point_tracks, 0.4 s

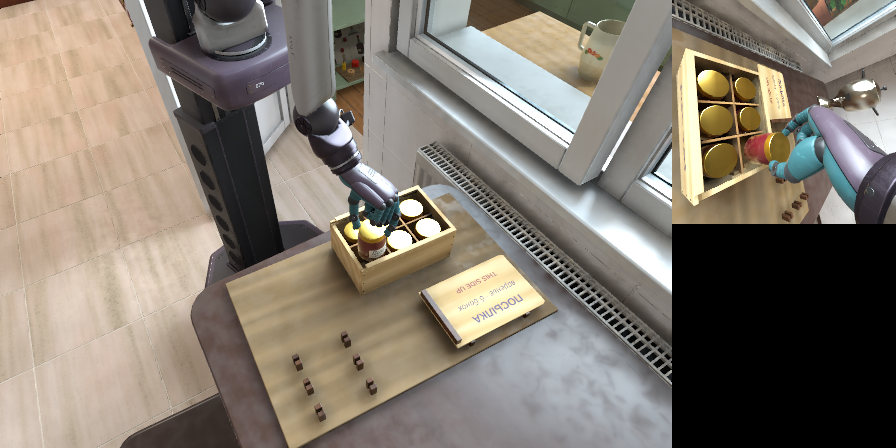R 70 5 848, -5 82 57, 95 21 -22, 29, tips 15 17 124, 15 76 126, 6 45 63, -10 42 56, -22 42 51. Base. Camera 817, -4 -65 -76
0: (378.3, 169.4, 0.780)
1: (359.3, 223.1, 0.853)
2: (384.4, 228.5, 0.843)
3: (0.015, 0.017, 0.124)
4: (0.015, 0.076, 0.126)
5: (0.006, 0.045, 0.063)
6: (-0.010, 0.042, 0.056)
7: (-0.022, 0.042, 0.051)
base: (0.000, 0.000, 0.000)

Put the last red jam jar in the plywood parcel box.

0: (377.2, 191.9, 0.825)
1: (362.8, 242.0, 0.896)
2: (379.4, 245.7, 0.889)
3: (0.016, 0.032, 0.121)
4: (0.016, 0.060, 0.123)
5: (0.006, 0.044, 0.063)
6: (-0.011, 0.043, 0.056)
7: (-0.021, 0.042, 0.051)
